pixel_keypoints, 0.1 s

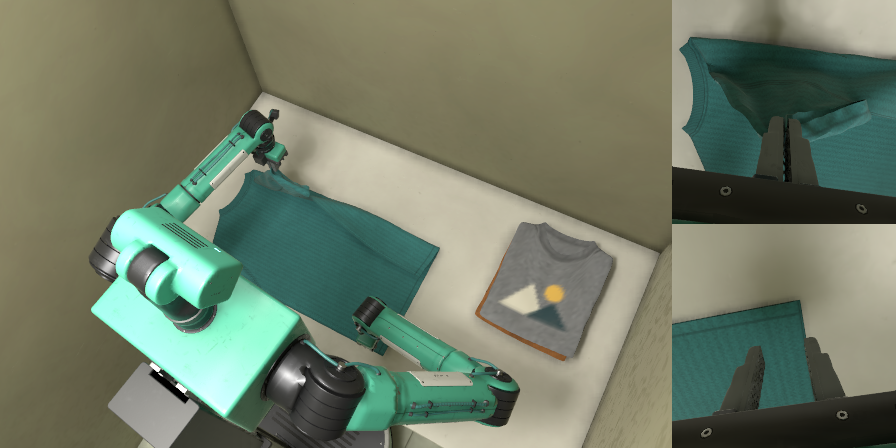R 113 313 1745, 13 43 89, -50 81 -31, 36. L -185 -172 1886, 14 43 89, 86 40 -32, 3. Base. Camera 1792, -13 -43 -89

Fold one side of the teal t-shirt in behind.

R536649500545655500535681500 L432370501443404501439401500 B500500500
